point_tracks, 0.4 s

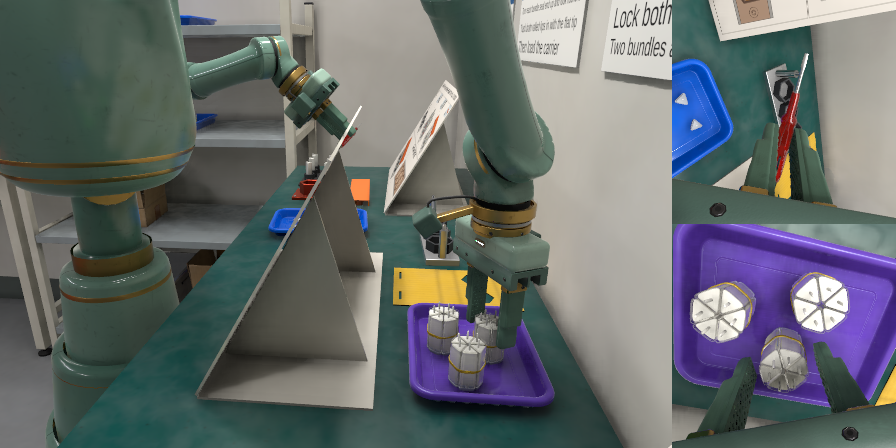R 182 118 597, 1 94 33, -32 -31 89, 50. L 20 -179 1000, 72 69 10, 56 -50 -66, 12. Base. Camera 360, -1 -94 -33
0: (499.0, 227.5, 0.557)
1: (507.9, 338.4, 0.565)
2: (472.5, 309.1, 0.628)
10: (301.2, 89.3, 0.989)
11: (349.9, 127.5, 0.990)
12: (340.7, 137.4, 1.011)
base: (0.000, 0.000, 0.000)

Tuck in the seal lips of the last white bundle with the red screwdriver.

0: (498.1, 237.7, 0.561)
1: (496.1, 338.3, 0.587)
2: (481.1, 325.4, 0.615)
10: (301.2, 89.3, 0.989)
11: (348.1, 129.4, 0.994)
12: (342.3, 135.6, 1.007)
